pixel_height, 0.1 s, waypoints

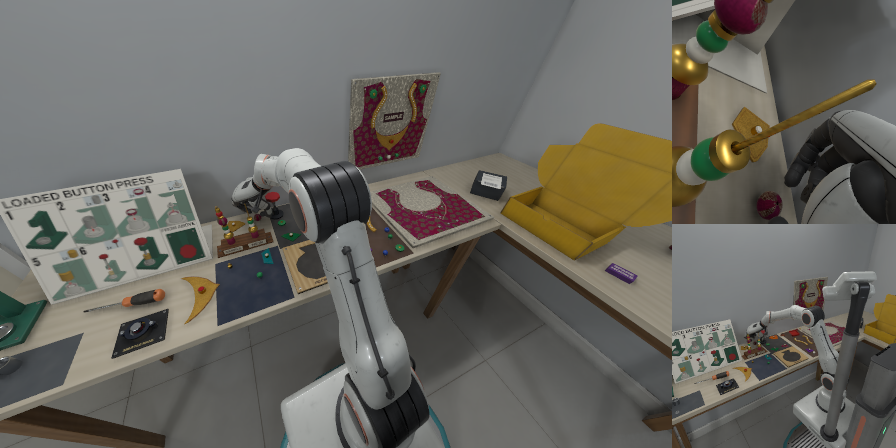R -317 570 705, 6 95 31, -96 -3 28, 21, tips 24 37 155, 24 97 156, 9 62 106, -14 57 94, -30 56 85. Base. Camera 595, 0 66 75, 100 0 0

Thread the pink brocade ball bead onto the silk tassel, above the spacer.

R258218002501500501499t500500500i499500500m500500499r500500499l501499499 B500499500
